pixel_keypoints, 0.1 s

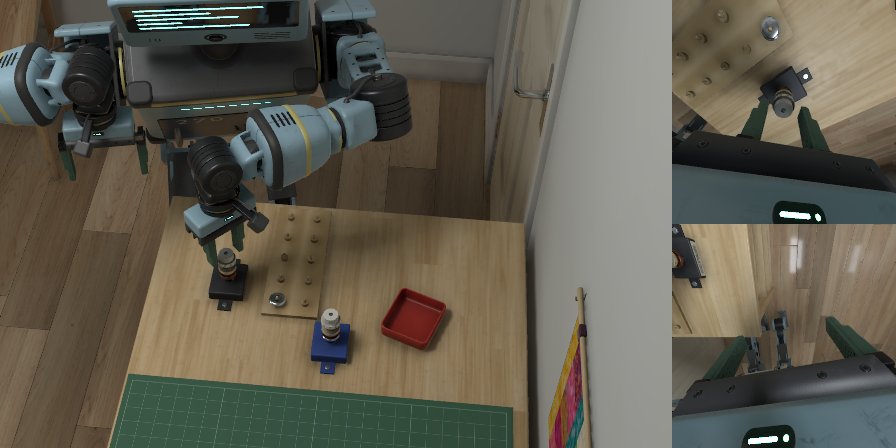R -388 -94 1905, -1 65 76, -99 9 -9, 110. L -188 46 1895, 0 65 76, -78 48 -41, 42. Base. Camera 1560, 1 -65 -76

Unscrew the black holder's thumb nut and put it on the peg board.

R262340500 L384469500384543504394534496
